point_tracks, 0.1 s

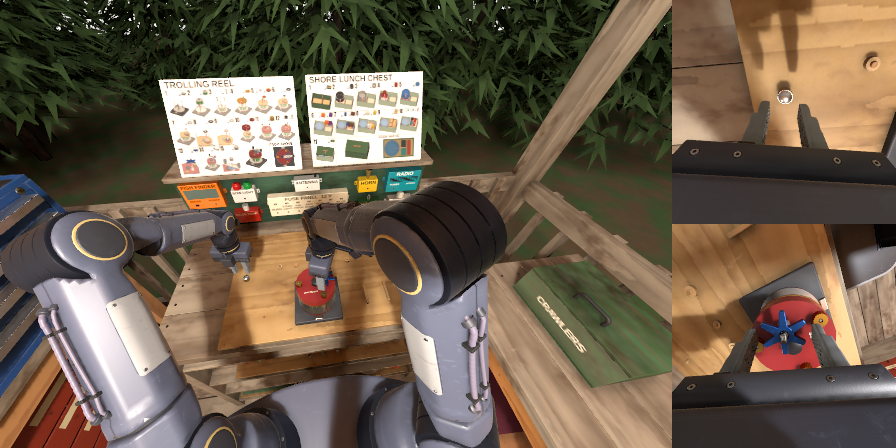R -33 151 655, 0 71 70, -22 68 -70, 63. L -323 156 765, 0 71 70, 100 2 -2, 32. Base. Camera 723, 0 -71 -70
0: (322.1, 248.6, 0.571)
1: (327.2, 263.2, 0.683)
2: (320.0, 287.1, 0.626)
10: (228.8, 245.9, 0.682)
11: (248.0, 268.7, 0.765)
12: (232.9, 268.3, 0.766)
base: (0.000, 0.000, 0.000)

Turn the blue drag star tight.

0: (322.3, 248.6, 0.571)
1: (327.1, 263.2, 0.684)
2: (320.5, 287.2, 0.626)
